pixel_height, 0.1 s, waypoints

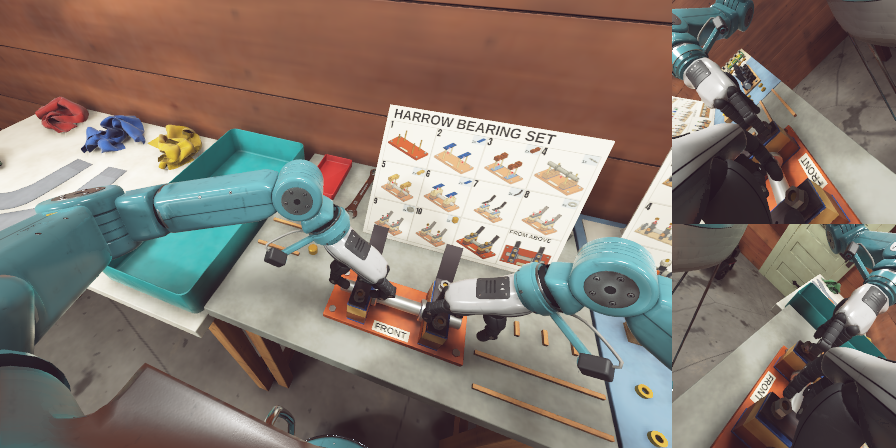R 194 465 186, 1 100 0, -94 0 35, 48, tips 16 4 123, 15 89 124, 6 44 74. L 42 464 248, 0 100 0, -94 0 35, 21, tips 17 -22 107, 17 -71 108, 6 -44 67. Base. Camera 565, 0 75 66, 100 0 0

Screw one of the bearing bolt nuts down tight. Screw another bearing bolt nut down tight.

R454324100500499501499t500501500i500500500m500500499 L354289102500500500520t498515513i498483515m500500506 B500500500
